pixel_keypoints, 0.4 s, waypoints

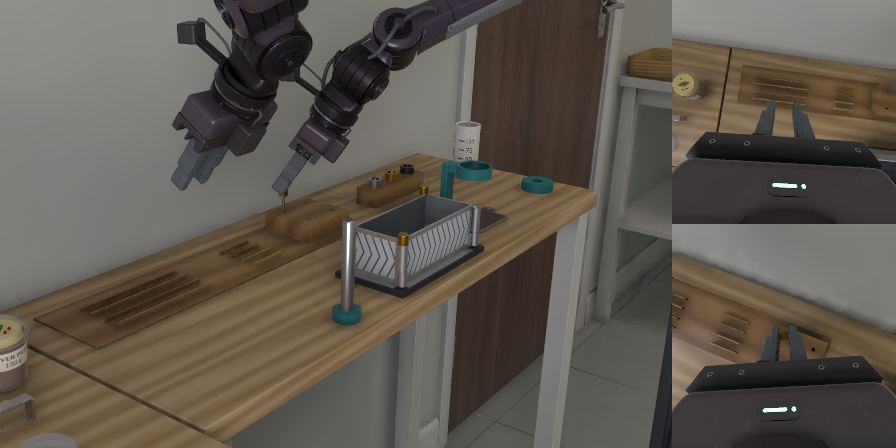R -80 -63 1401, -56 73 39, 20 -34 92, 13. L -169 -58 1082, -49 65 58, 57 -27 78, 24. Base. Camera 503, 2 -94 -34

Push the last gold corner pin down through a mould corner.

R493312491447408495450402487 B500500500
